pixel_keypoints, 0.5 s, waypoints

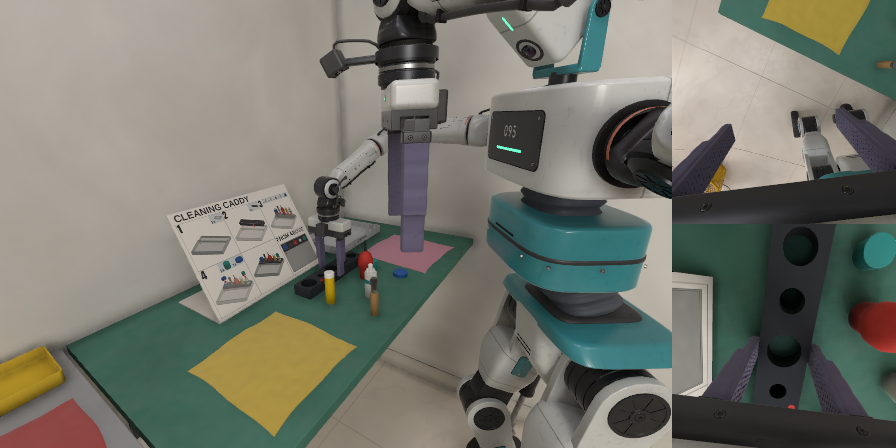R -15 140 1010, 4 95 32, 81 16 -57, 61. L 88 -3 423, 5 95 32, 6 -32 95, 128. Base. Camera 480, -5 -95 -32

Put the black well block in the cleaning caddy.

R495494499487544495505551502 L567353500 B500500500
